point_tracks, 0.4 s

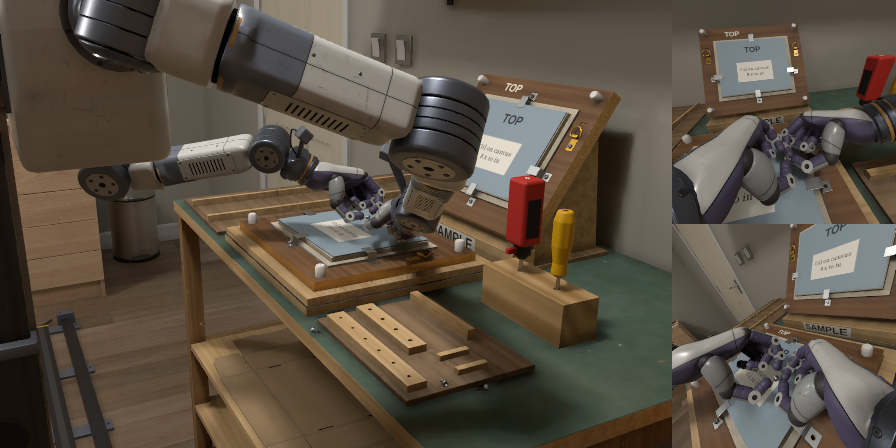R 63 3 1299, -66 36 66, 62 -24 75, 0, tips 18 39 106, 19 52 108, 7 45 65, -10 42 58, -22 41 52. L 61 -9 1298, 47 88 -11, -80 37 -48, 5, tips 17 -32 106, 18 -61 108, 7 -44 74, -10 -41 66, -21 -39 59. Base. Camera 493, 0 -95 -30
0: (417.1, 199.5, 1.220)
1: (366.1, 225.9, 1.291)
2: (372.4, 223.3, 1.306)
3: (0.018, 0.039, 0.106)
4: (0.019, 0.052, 0.108)
5: (0.007, 0.045, 0.065)
6: (-0.010, 0.042, 0.058)
7: (-0.022, 0.041, 0.052)
10: (337.4, 161.7, 1.312)
11: (362.6, 220.5, 1.292)
12: (373.2, 215.5, 1.304)
13: (0.017, -0.032, 0.106)
14: (0.018, -0.061, 0.108)
15: (0.007, -0.044, 0.074)
16: (-0.010, -0.041, 0.066)
17: (-0.021, -0.039, 0.059)
base: (0.000, 0.000, 0.000)

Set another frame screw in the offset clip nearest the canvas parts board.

0: (416.8, 199.5, 1.220)
1: (365.8, 225.9, 1.291)
2: (372.3, 223.2, 1.307)
3: (0.018, 0.042, 0.104)
4: (0.020, 0.049, 0.105)
6: (-0.010, 0.041, 0.058)
7: (-0.021, 0.041, 0.052)
10: (337.4, 161.9, 1.312)
11: (363.8, 220.1, 1.293)
12: (372.2, 216.2, 1.303)
13: (0.018, -0.037, 0.106)
14: (0.019, -0.056, 0.108)
16: (-0.010, -0.041, 0.065)
